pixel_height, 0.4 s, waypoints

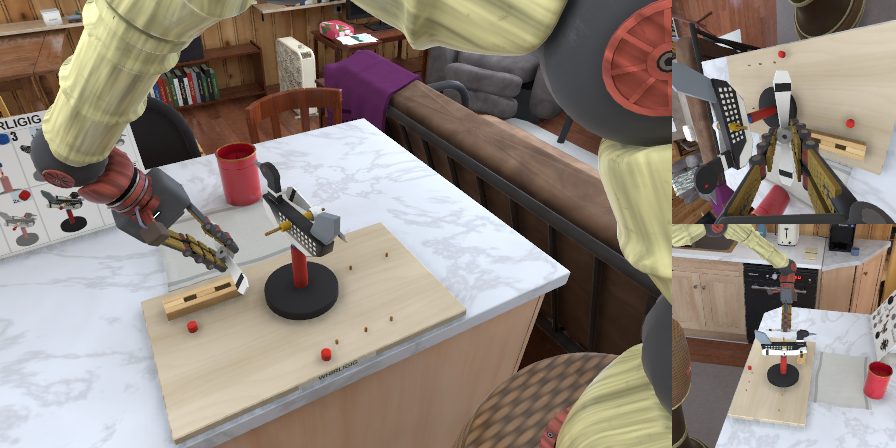R -200 497 586, 46 83 31, -73 55 -40, 21. Base. Camera 692, -1 60 80, 100 2 0

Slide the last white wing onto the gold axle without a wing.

R222245202519497470479 B500500500
